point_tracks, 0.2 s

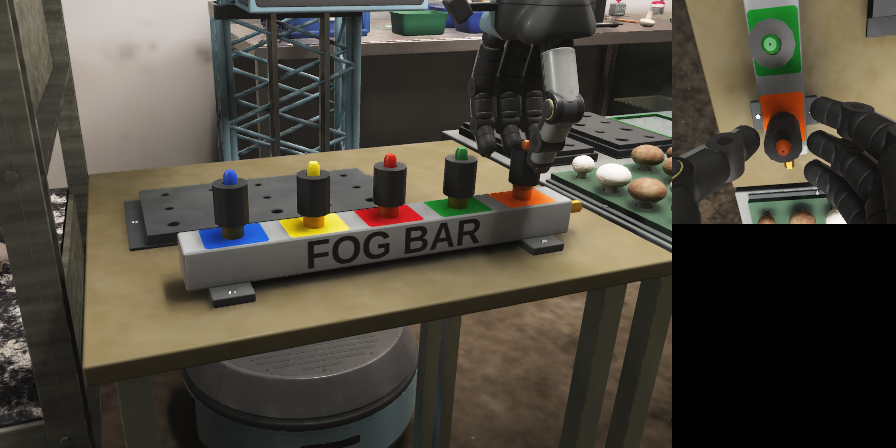R 202 -88 672, 0 92 38, -19 -38 91, 39, tips 0 -32 176, 30 29 178, 0 30 178, -30 30 178. Camera 293, 0 -92 -39
0: (539.3, 22.6, 0.626)
1: (538.5, 147.9, 0.645)
2: (512.9, 133.6, 0.699)
3: (0.000, -0.032, 0.176)
4: (0.030, 0.029, 0.178)
5: (0.000, 0.030, 0.178)
6: (-0.030, 0.030, 0.178)

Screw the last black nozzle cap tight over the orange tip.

0: (538.3, 23.8, 0.627)
1: (543.3, 147.0, 0.652)
2: (508.2, 136.6, 0.692)
3: (0.000, -0.027, 0.176)
4: (0.030, 0.025, 0.178)
5: (0.000, 0.025, 0.178)
6: (-0.030, 0.025, 0.178)
